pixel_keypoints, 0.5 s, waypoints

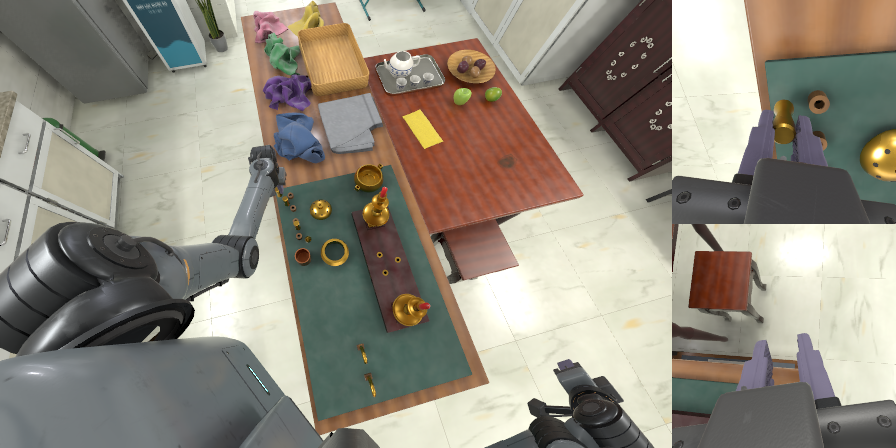R 531 336 578, 50 6 86, 46 83 -32, 26. L -230 -136 1011, 0 37 93, 100 2 0, 21. Base. Camera 977, 0 -37 -93

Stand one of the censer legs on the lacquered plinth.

R752763500 L444415406453443417448442418 B500500500
